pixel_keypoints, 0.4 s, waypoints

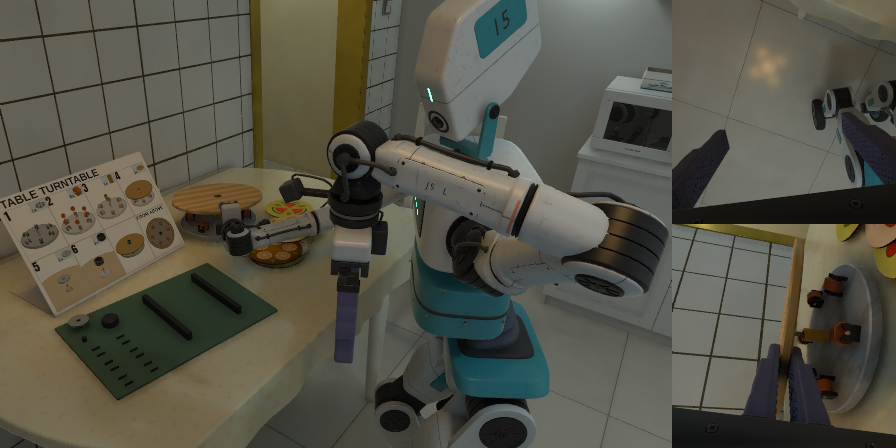R -333 -43 1576, -34 -35 87, 0 93 37, 11. L 16 139 763, -4 88 47, 7 -46 88, 128. Base. Camera 820, 5 -88 -47

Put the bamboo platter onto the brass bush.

R394508506388481506388490504 L515535500 B500500500
